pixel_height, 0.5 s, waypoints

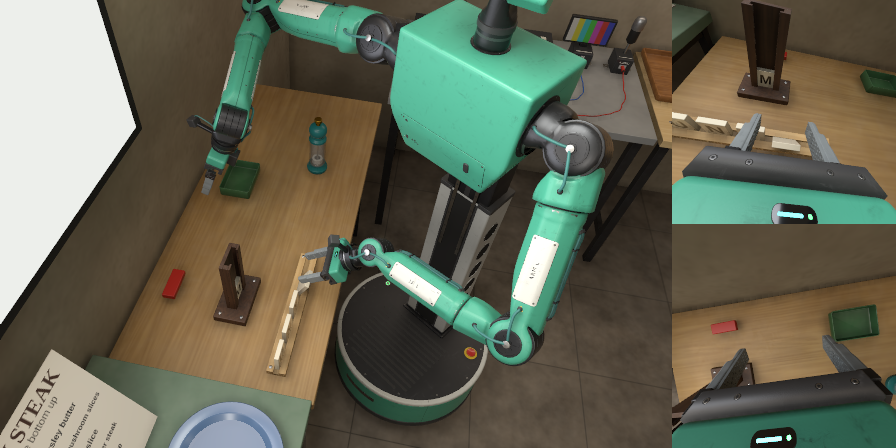R -286 1027 1026, -34 94 7, 17 -1 98, 110. L -25 1144 810, -81 56 16, 19 0 98, 66. Base. Camera 1281, 3 77 64, 100 -5 0

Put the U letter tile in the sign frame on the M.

R212173254 L322276079501500505500 B500500500
